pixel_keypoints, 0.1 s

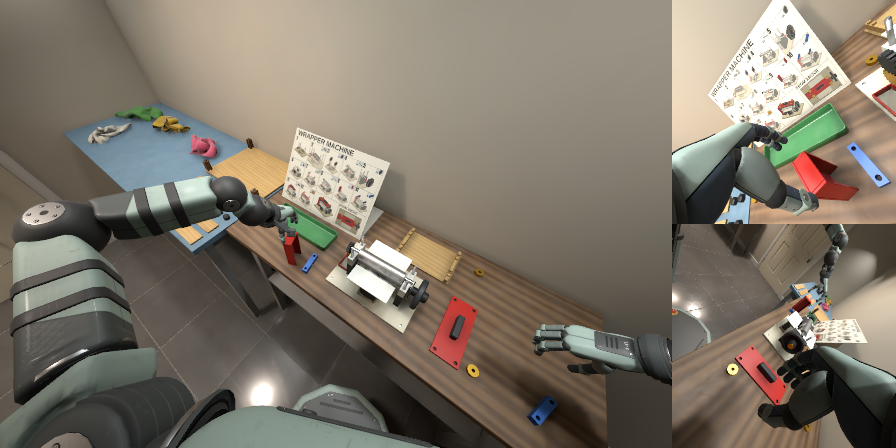R 428 260 434, 0 66 75, -81 -44 38, 41, tips 13 12 104, 18 66 105, 3 66 105, -11 67 102. L -144 19 685, 0 66 75, -27 72 -64, 70, tips 13 2 104, 20 -81 105, 5 -81 105, -8 -34 55. Base. Camera 687, 0 -66 -75

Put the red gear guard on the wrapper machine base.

R776674500735713502701684497t500499500i500500500m500500500r500500500 L444465499445527495458490504t500500500i500500500m500500500r500500501 B500500500
